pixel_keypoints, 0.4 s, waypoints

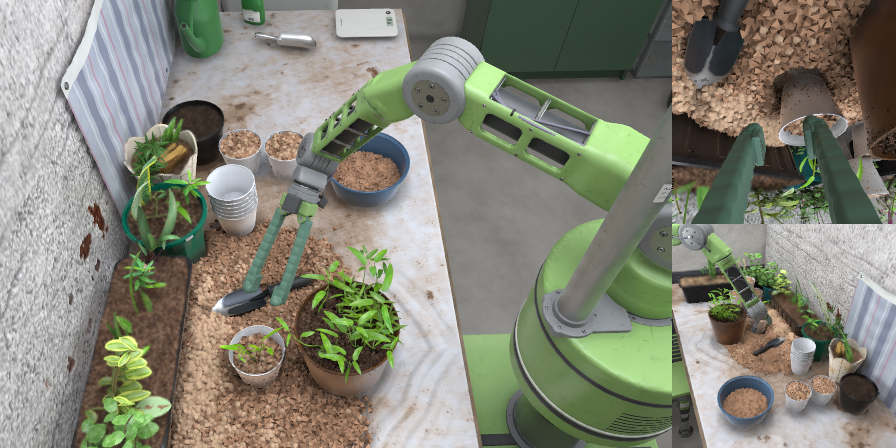R -155 145 1297, -37 92 11, 87 39 -31, 47. Camera 1263, 0 -62 -79

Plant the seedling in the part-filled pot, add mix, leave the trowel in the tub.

R469512528432562542452591533
